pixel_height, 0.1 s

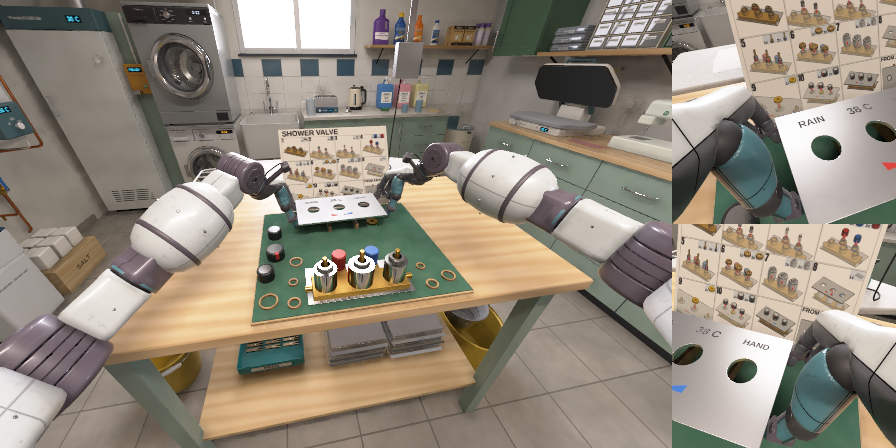R 156 411 753, -42 91 -8, -20 0 98, 53, tips 19 8 153, 21 108 154, 9 54 91. L -134 412 696, 42 90 9, 20 0 -98, 53, tips 19 -8 153, 20 -107 154, 9 -54 91. Base. Head -10 33. Camera 479, 0 55 84, 100 0 0

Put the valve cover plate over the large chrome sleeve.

R382196105500499500499t502501500i501500500m500500500 L294205102500501500499t502499500i501501500m500500500 B500500500 E500501
